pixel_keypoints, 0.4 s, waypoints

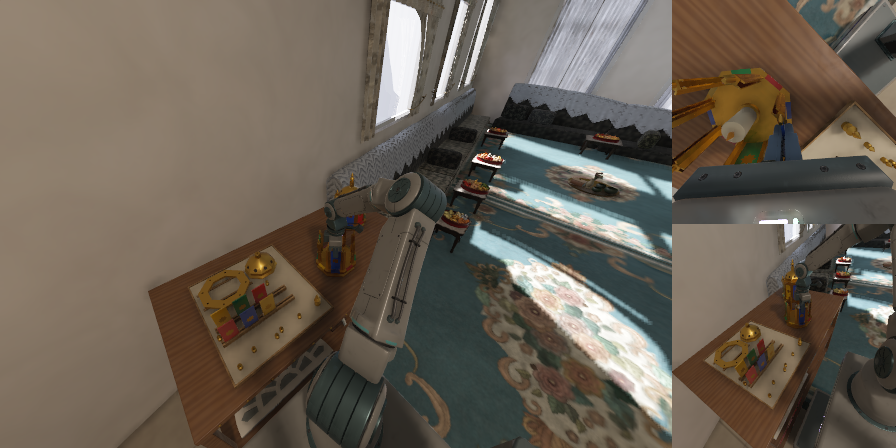R -1 122 917, -1 79 62, -4 62 -79, 3. Base. Camera 795, 1 -79 -61

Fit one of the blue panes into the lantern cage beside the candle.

R499510500499537511499550488 B500500500
